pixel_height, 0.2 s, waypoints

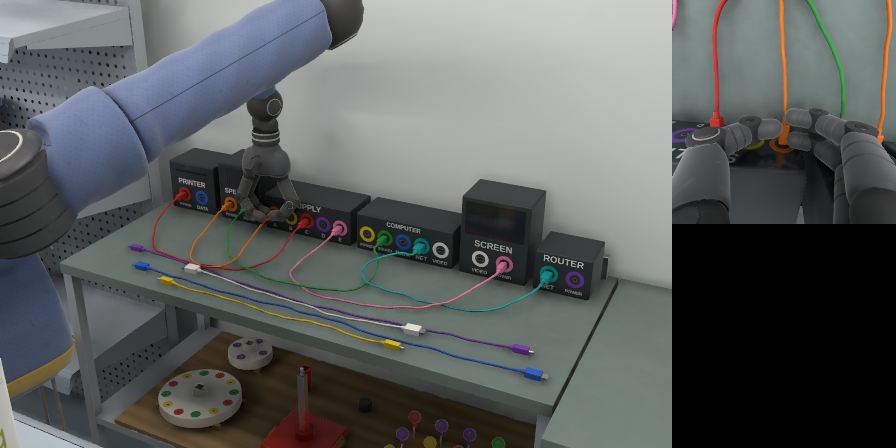R -164 786 1711, -2 100 -3, -90 0 44, 3, tips 0 -13 158, 15 10 160, -15 14 160. Base. Camera 824, -1 42 91, 100 2 0

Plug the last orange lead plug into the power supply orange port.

R270216039500502501497t500521484i500482488m500481488 B500500500
